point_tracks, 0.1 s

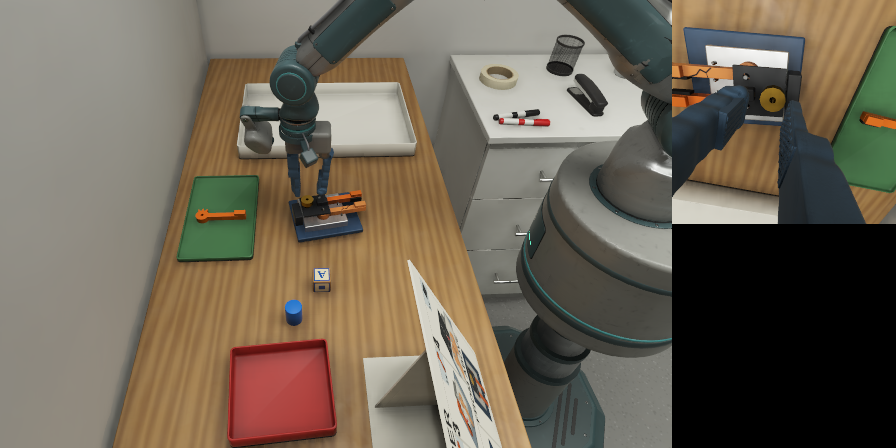R -72 -74 951, -3 69 73, -100 0 -4, 32. Base. Camera 736, 3 -69 -73
0: (297.6, 138.2, 0.863)
1: (312.4, 186.7, 0.952)
2: (286.5, 186.6, 0.950)
base: (0.000, 0.000, 0.000)

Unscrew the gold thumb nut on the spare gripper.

0: (298.0, 139.4, 0.865)
1: (312.3, 188.0, 0.953)
2: (286.4, 187.3, 0.952)
